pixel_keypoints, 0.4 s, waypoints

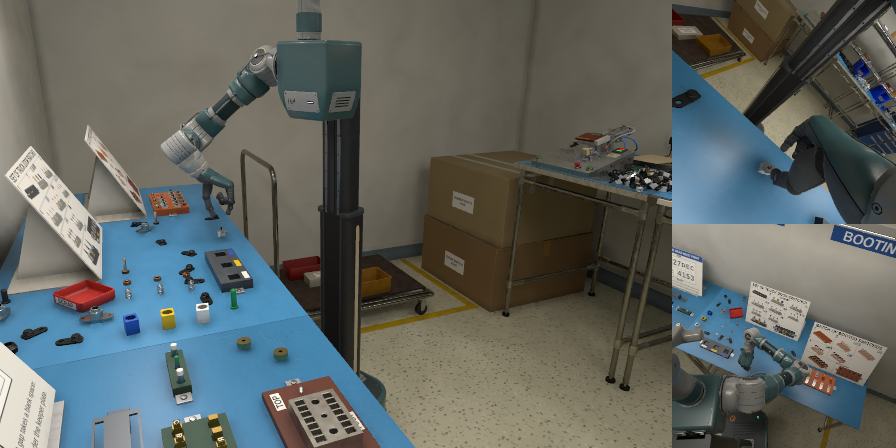R -336 -36 1472, 2 97 26, 86 -15 49, 17, tips 14 25 125, 15 69 125, 7 43 74, -10 41 65, -21 39 59. Base. Camera 1389, 1 -95 -30

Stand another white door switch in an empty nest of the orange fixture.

R382432495376494496392491501t500500500i500500500m500500500r500500500l500500499 B500500500
